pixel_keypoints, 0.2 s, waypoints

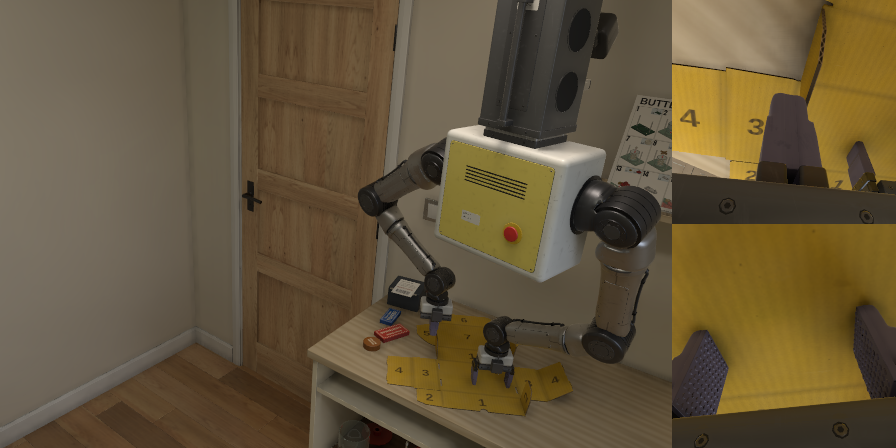R 467 470 1730, -6 92 38, 100 8 -5, 89. L 308 334 1816, -6 92 38, 99 8 -5, 0. Base. Camera 1076, 6 -92 -38

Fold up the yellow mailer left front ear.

R659684501633732501672737501 L587611491586661491577660491 B500500500
